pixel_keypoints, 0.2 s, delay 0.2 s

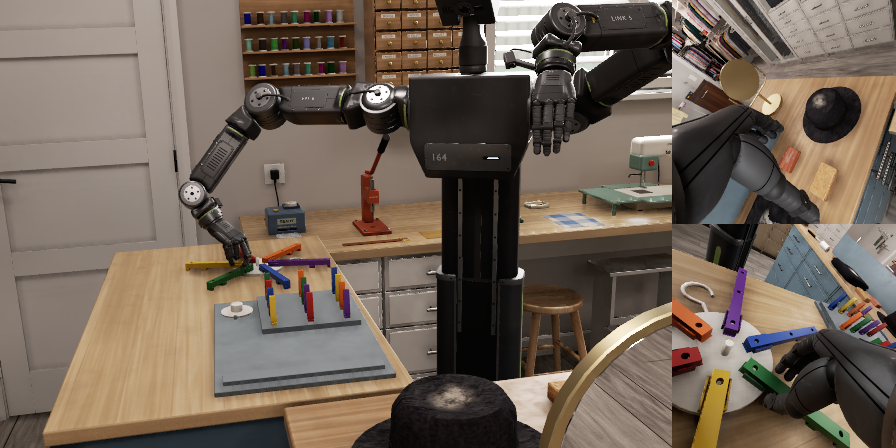R -248 97 1782, 10 93 34, 88 8 -48, 25, tips 13 21 105, 18 60 106, 3 59 106, -8 34 56, -18 33 50. L 331 -129 1127, 4 97 25, 33 -24 91, 81, tips 13 10 103, 18 -89 104, 3 -90 105, -11 -90 102, -24 -88 86. Base. Camera 557, -4 -97 -24

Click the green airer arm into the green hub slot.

R401486523397551517412555514t500498499i502500499m501500500l501500500 L707265500 B500500500
